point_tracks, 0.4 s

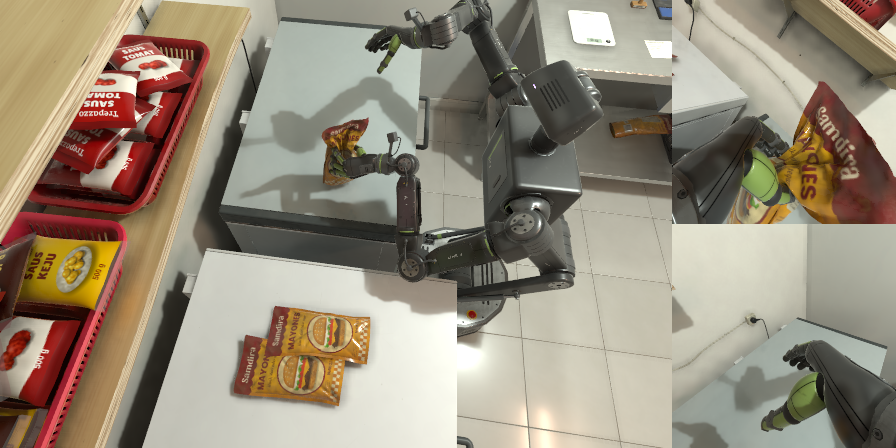R 117 -497 1161, -64 51 57, -27 -85 45, 88, tips 15 -5 125, 21 98 125, 4 98 125, -12 99 122, -28 99 105. L 9 -230 1214, -56 -55 62, 80 -55 24, 40, tips 7 -6 124, 21 -60 128, 4 -62 127, -12 -75 121, -28 -100 105. Camera 1177, -1 -46 -89
0: (404.1, 24.0, 1.092)
1: (380.1, 68.5, 1.136)
2: (368.5, 44.7, 1.185)
3: (0.015, -0.005, 0.125)
4: (0.021, 0.098, 0.125)
5: (0.004, 0.098, 0.125)
6: (-0.012, 0.099, 0.122)
7: (-0.028, 0.099, 0.105)
10: (361.2, 167.0, 1.140)
11: (345.5, 144.4, 1.221)
12: (330.3, 154.0, 1.207)
13: (0.007, -0.006, 0.124)
14: (0.021, -0.060, 0.128)
15: (0.004, -0.062, 0.127)
16: (-0.012, -0.075, 0.121)
17: (-0.028, -0.100, 0.105)

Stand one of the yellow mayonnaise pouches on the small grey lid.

0: (404.6, 22.6, 1.086)
1: (380.3, 67.3, 1.129)
2: (368.2, 43.3, 1.177)
4: (0.022, 0.099, 0.126)
7: (-0.028, 0.100, 0.105)
10: (362.2, 146.5, 1.187)
11: (350.5, 122.7, 1.261)
12: (337.3, 128.4, 1.252)
13: (0.015, -0.023, 0.123)
14: (0.021, -0.046, 0.124)
15: (0.004, -0.056, 0.125)
16: (-0.012, -0.074, 0.121)
17: (-0.027, -0.096, 0.106)
